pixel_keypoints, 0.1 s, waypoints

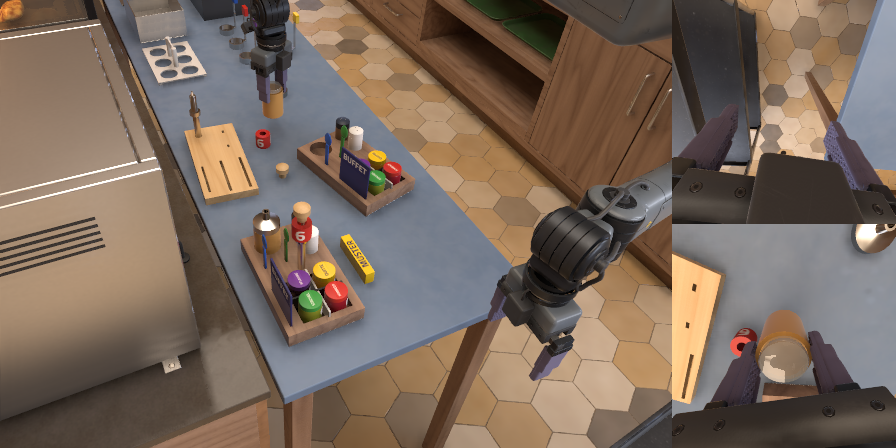R -155 -324 1349, -6 69 72, 57 -57 59, 51. L 264 169 798, -5 70 71, -38 -67 63, 94. Base. Camera 851, 5 -70 -71

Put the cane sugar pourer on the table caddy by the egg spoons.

R459254469451332472466314468 L707596499 B500500500
